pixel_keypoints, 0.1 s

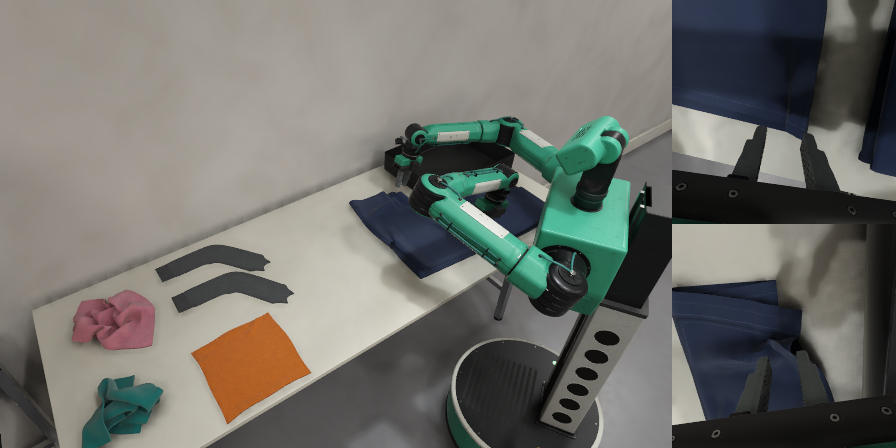R 260 -162 1874, -20 83 53, 79 -18 59, 27. L 506 18 1648, -20 82 54, 88 -9 47, 36. Base. Camera 2039, -3 -76 -65

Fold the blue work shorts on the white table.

R569395496558436499569433500 L652460490649501493633504493 B500500500
